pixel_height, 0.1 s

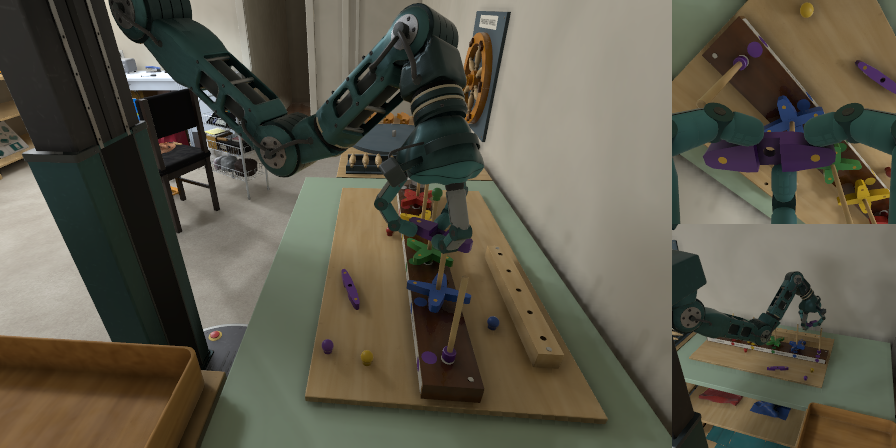R 120 265 408, 0 100 -2, -25 2 97, 32, tips 0 -24 136, 21 12 135, -21 12 136. Base. Camera 476, -1 51 86, 100 1 0

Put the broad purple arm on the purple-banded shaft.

R450252216500504499496t500501500i498499499m502497499 B500500500
